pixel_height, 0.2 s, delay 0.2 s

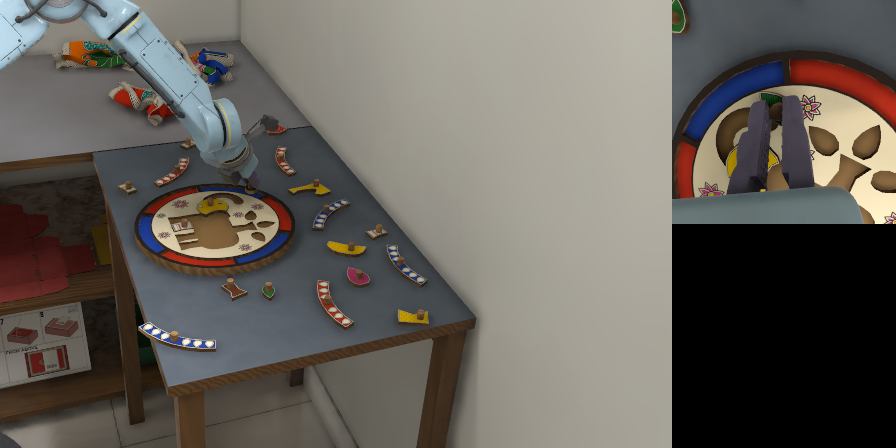R -116 760 1362, 30 82 50, 85 1 -53, 10. Base. Camera 831, 3 53 85, 100 -6 0

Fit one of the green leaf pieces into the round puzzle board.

R251200055500509500490
